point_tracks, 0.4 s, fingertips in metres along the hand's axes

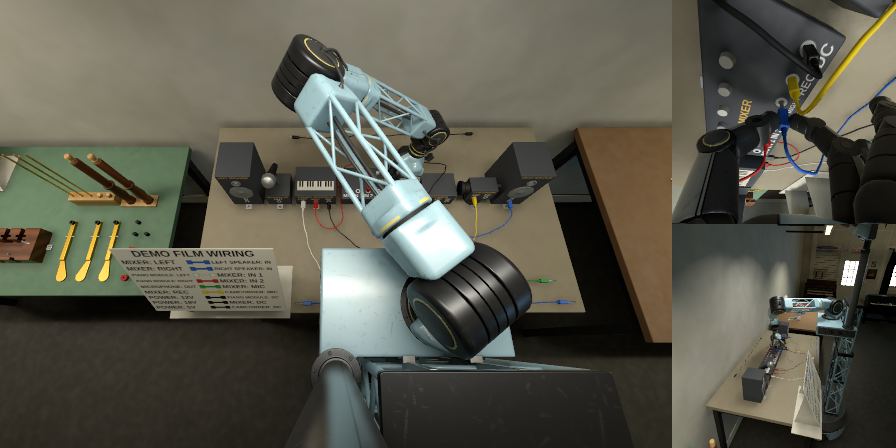R 212 -148 1138, -28 50 82, 33 85 -41, 8, tips 0 -17 175, 30 107 170, 0 15 177, -30 107 170. Base. Head 0 69. Camera 1106, 0 -36 -93
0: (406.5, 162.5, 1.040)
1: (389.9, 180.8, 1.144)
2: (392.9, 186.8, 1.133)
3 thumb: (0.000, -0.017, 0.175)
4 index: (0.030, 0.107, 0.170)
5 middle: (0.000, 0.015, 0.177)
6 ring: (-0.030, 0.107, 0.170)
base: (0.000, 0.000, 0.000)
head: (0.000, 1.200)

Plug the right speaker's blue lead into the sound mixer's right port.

0: (406.1, 163.1, 1.044)
1: (390.1, 182.1, 1.146)
2: (392.2, 186.4, 1.138)
3 thumb: (0.000, 0.008, 0.162)
4 index: (0.030, 0.095, 0.176)
5 middle: (0.000, -0.022, 0.156)
6 ring: (-0.030, 0.098, 0.175)
head: (0.000, 1.198)
